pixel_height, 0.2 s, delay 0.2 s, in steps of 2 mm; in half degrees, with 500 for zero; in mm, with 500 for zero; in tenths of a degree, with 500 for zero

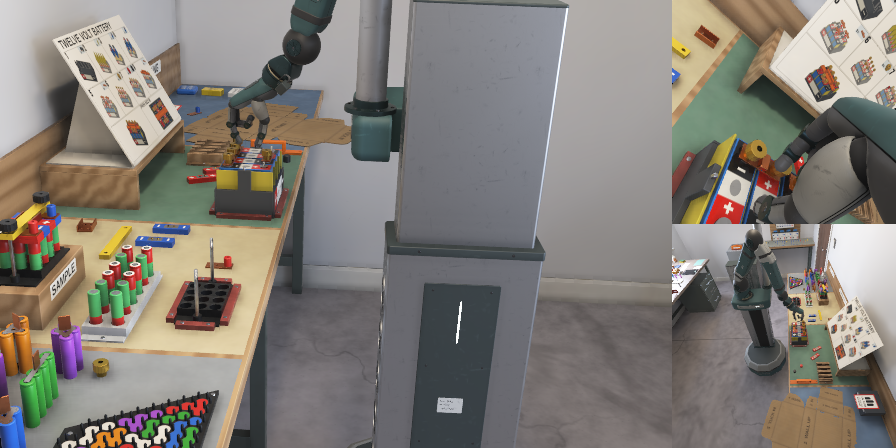R -169 449 1578, 1 100 9, -96 -1 29, 16, tips 15 25 124, 15 68 125, 6 44 74. Base. Camera 1431, 1 37 93, 100 -4 0

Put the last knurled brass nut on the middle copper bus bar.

R211148491519453500501t500500500i500500500m500500500 B500500500
